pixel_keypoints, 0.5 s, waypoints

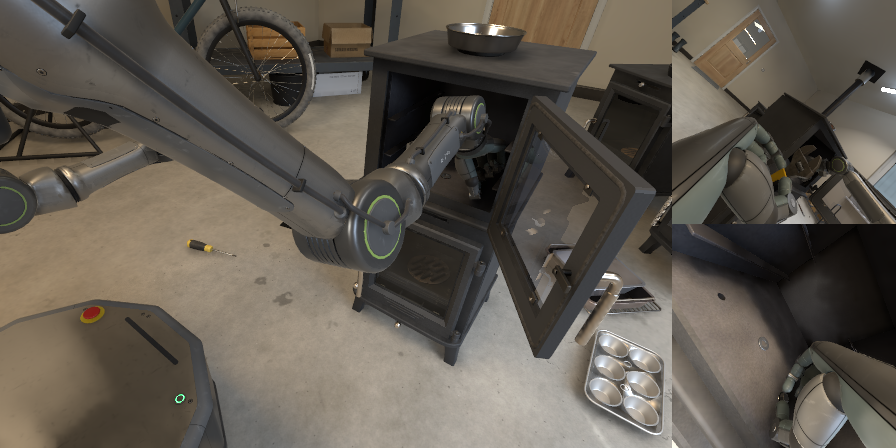R 319 -69 811, 37 81 46, 40 -58 71, 6, tips 21 38 128, 22 71 130, 8 52 85, -12 48 76, -25 47 68. L -159 -193 800, 81 37 -46, -58 60 -55, 4, tips 20 -39 129, 22 -68 131, 8 -53 74, -12 -52 66, -26 -50 60. Camera 921, 3 -81 -59

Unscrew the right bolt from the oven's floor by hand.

R630379500640455503642449497t498512496i502488497m500500500r500500500l500500500 L391348500425371502430365498t503476486i506524481m500501501r500500500l501501501
